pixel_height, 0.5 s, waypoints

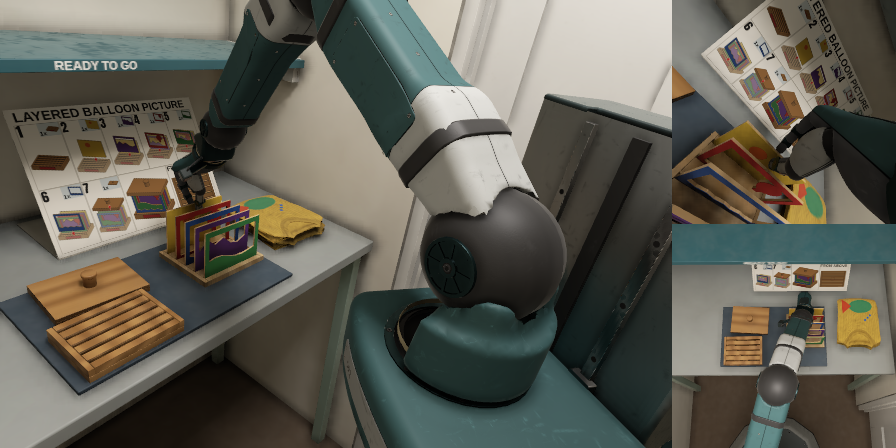R -244 415 852, 9 98 19, -78 -5 63, 3, tips 15 33 125, 16 59 125, 6 44 75. Base. Camera 534, 7 44 89, 99 -15 0

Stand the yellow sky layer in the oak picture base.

R194202119500500500497t500508500i500493500m500500500 B500500500
